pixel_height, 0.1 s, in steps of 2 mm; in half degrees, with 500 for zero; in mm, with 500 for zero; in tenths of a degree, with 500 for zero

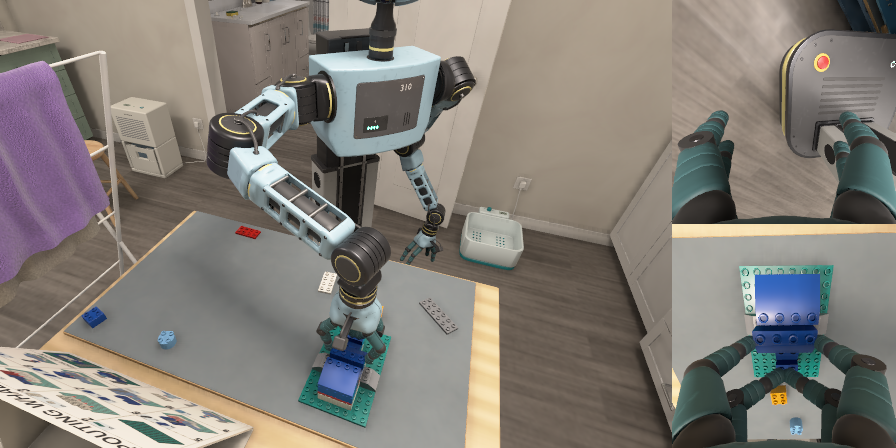R 46 585 384, 0 100 1, -94 0 34, 56, tips 18 -35 130, 19 37 131, -19 5 124, -19 -5 124. L 363 1031 1076, -16 98 -7, -89 -18 -42, 112, tips 19 66 131, 19 -66 131, -19 -66 131, -19 66 131. Base. Camera 1499, 2 62 78, 100 -3 0

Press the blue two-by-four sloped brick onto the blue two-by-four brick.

R352342457500500500485t500536488i500448477m500484490r500516490 L417258234500500500500i500500500m500500500r500500500 B500500500
